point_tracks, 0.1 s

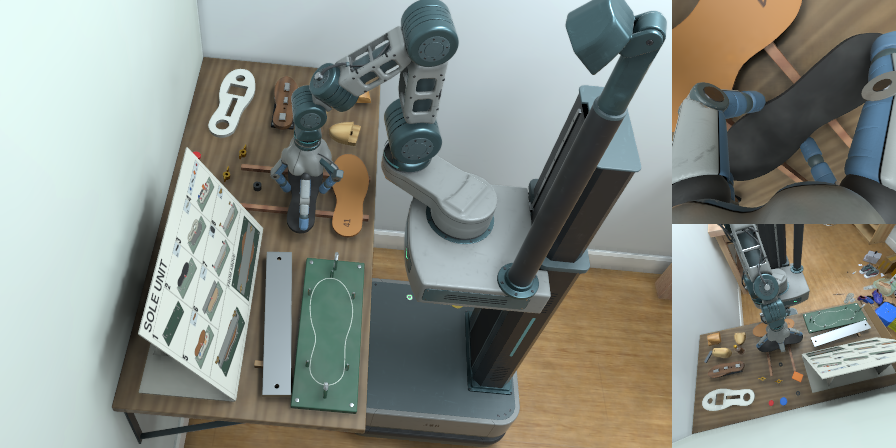R -73 -87 1669, -7 58 81, -100 -4 -5, 64, tips 0 -41 156, 115 0 146, 0 41 157, -115 0 146. Base. Camera 1357, 7 -58 -81
0: (305.7, 152.5, 1.571)
1: (321.9, 187.0, 1.671)
2: (286.3, 185.4, 1.666)
3: (0.000, -0.041, 0.156)
4: (0.115, 0.000, 0.146)
5: (0.000, 0.041, 0.157)
6: (-0.115, 0.000, 0.146)
base: (0.000, 0.000, 0.000)

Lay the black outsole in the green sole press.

0: (309.4, 162.7, 1.527)
1: (322.5, 197.4, 1.626)
2: (292.4, 196.1, 1.623)
3: (0.000, -0.022, 0.150)
4: (0.108, 0.000, 0.150)
5: (0.000, 0.009, 0.143)
6: (-0.108, 0.000, 0.150)
